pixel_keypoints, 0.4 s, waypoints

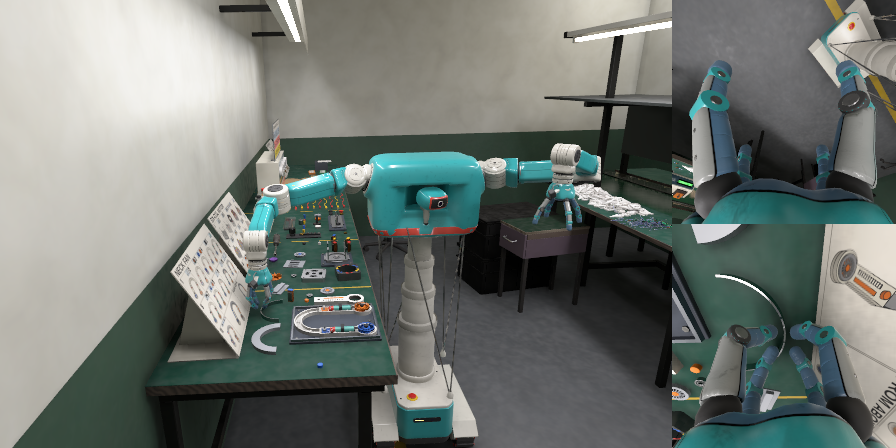R -245 258 1484, 3 96 29, -71 -18 68, 24, tips 0 -19 123, 18 0 123, 0 18 123, -18 0 124. L 723 -12 1486, 2 95 30, -100 3 -3, 126, tips 0 73 123, 73 0 123, 0 -73 123, -73 0 123. Base. Camera 1516, -2 -96 -30

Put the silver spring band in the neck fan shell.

R423574504430629502420621506t500500500i500500500m500500500r500500500 L723439500t500500500
